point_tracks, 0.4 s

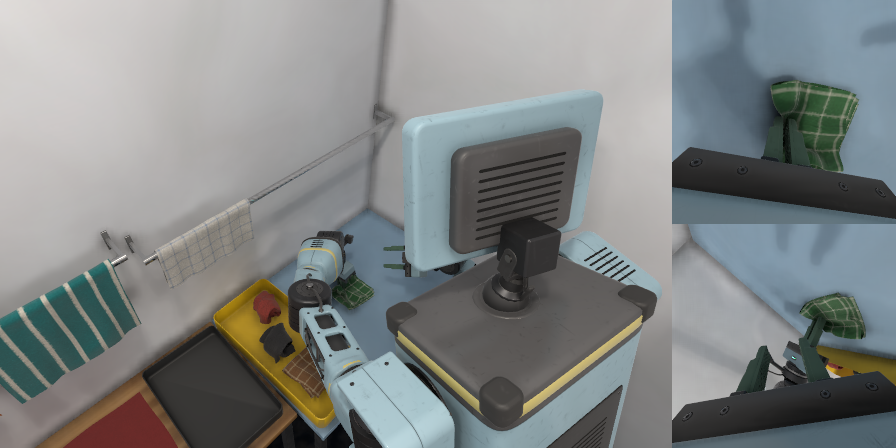R 160 102 1279, -75 5 66, -1 100 -8, 40. L 20 191 1357, 18 66 73, 70 44 -56, 5. Base. Camera 1099, 2 -72 -70
0: (422.2, 256.7, 1.200)
1: (387.3, 246.6, 1.281)
2: (387.4, 266.3, 1.276)
10: (334.6, 259.9, 1.269)
11: (343.9, 283.8, 1.350)
12: (338.4, 279.7, 1.365)
base: (0.000, 0.000, 0.000)

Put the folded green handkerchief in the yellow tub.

0: (422.1, 256.7, 1.200)
1: (387.3, 246.6, 1.281)
2: (387.3, 266.3, 1.277)
10: (334.9, 258.8, 1.263)
11: (344.5, 283.1, 1.343)
12: (339.0, 279.1, 1.357)
